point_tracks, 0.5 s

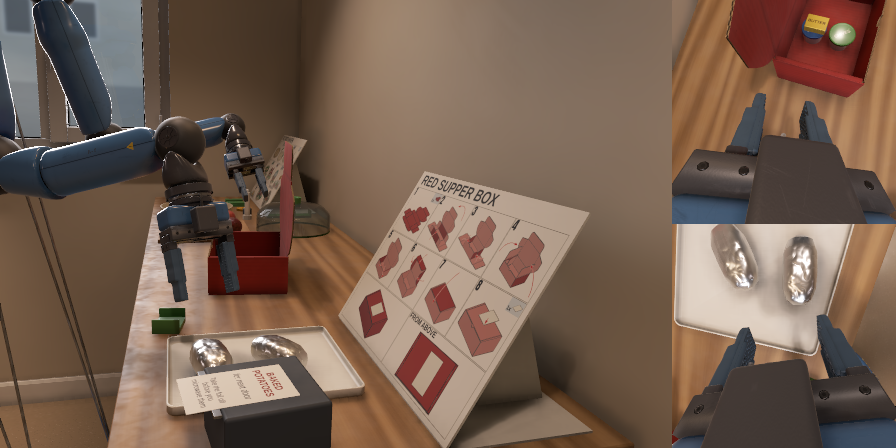R -189 94 826, 20 97 -10, -78 10 -62, 70. L -205 -78 1422, 35 82 -46, -93 23 -30, 40. Base. Camera 359, 4 -98 -19
0: (191.1, 207.6, 0.837)
1: (233.2, 282.2, 0.853)
2: (176.3, 292.7, 0.798)
10: (240.9, 155.6, 1.477)
11: (242.3, 194.5, 1.413)
12: (265.4, 189.3, 1.431)
base: (0.000, 0.000, 0.000)

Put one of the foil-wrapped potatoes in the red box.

0: (190.4, 219.3, 0.786)
1: (232.5, 300.8, 0.792)
2: (167.4, 310.0, 0.747)
10: (241.0, 155.7, 1.477)
11: (242.4, 194.5, 1.413)
12: (265.5, 189.4, 1.431)
